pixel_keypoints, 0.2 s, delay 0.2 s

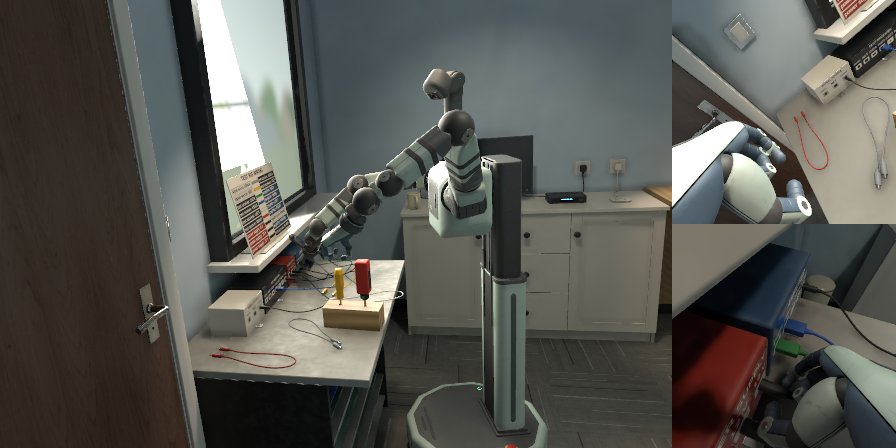R -156 197 2084, -53 82 19, 37 2 93, 10, tips 15 23 91, 14 56 91, 5 37 60, -8 34 56. L 1 102 1338, 11 91 41, 99 -5 -16, 13, tips 14 -21 91, 14 -58 92, 6 -37 62, -8 -34 56. Base. Camera 739, -8 -96 -25

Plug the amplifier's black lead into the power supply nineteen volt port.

R477533500462568503463567497t500501499i500499500m500500504r500500502 L495495500507554500492555501t500500500i500500500m500501499r499500501 B500500500
